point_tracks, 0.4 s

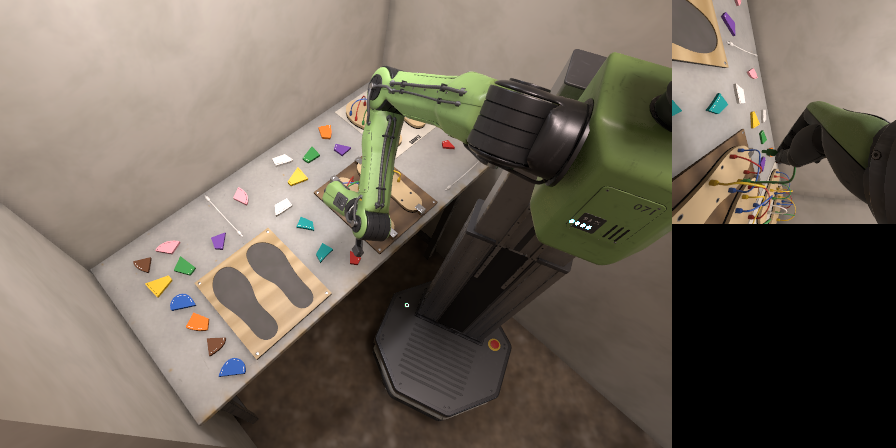R 20 -77 1109, 22 -24 95, -89 -45 9, 0, tips 14 41 125, 16 53 126, 6 44 68, -10 41 60. Base. Camera 1105, 1 -49 -87
0: (332.6, 202.8, 0.996)
1: (346.0, 195.8, 1.108)
2: (339.2, 192.5, 1.110)
3: (0.014, 0.041, 0.125)
4: (0.016, 0.053, 0.126)
5: (0.006, 0.044, 0.068)
6: (-0.010, 0.041, 0.060)
base: (0.000, 0.000, 0.000)

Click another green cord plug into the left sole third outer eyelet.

0: (333.4, 195.3, 0.961)
1: (341.3, 190.5, 1.079)
2: (334.0, 188.0, 1.079)
3: (0.016, 0.048, 0.123)
4: (0.017, 0.045, 0.124)
5: (0.006, 0.044, 0.067)
